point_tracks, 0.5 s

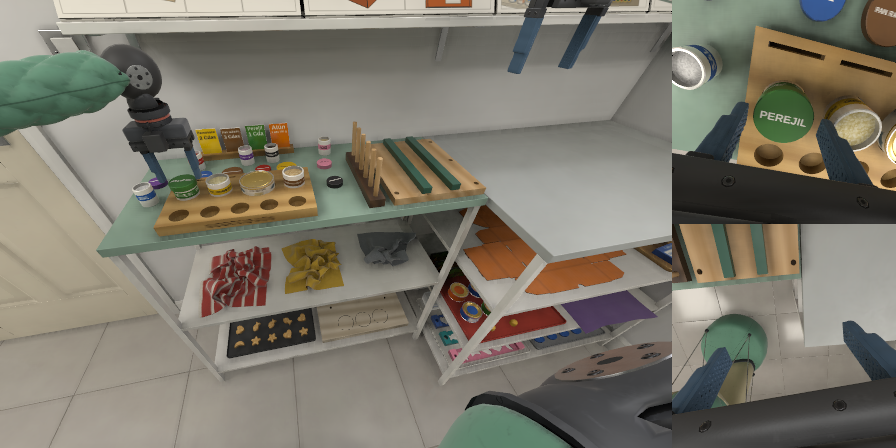R 358 -279 445, 0 75 67, 94 -22 25, 110. L -366 -115 601, 0 75 67, 98 -14 15, 68. Base. Camera 398, 0 -74 -67
0: (588.0, -37.1, 0.365)
1: (513.6, 64.0, 0.428)
2: (569.3, 59.1, 0.461)
10: (154.4, 122.1, 0.522)
11: (198.4, 171.8, 0.608)
12: (158.0, 175.8, 0.595)
base: (0.000, 0.000, 0.000)

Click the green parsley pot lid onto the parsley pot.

0: (587.8, -37.1, 0.365)
1: (513.5, 64.0, 0.428)
2: (569.2, 59.1, 0.461)
10: (153.5, 120.6, 0.518)
11: (189.1, 171.5, 0.603)
12: (166.5, 173.8, 0.595)
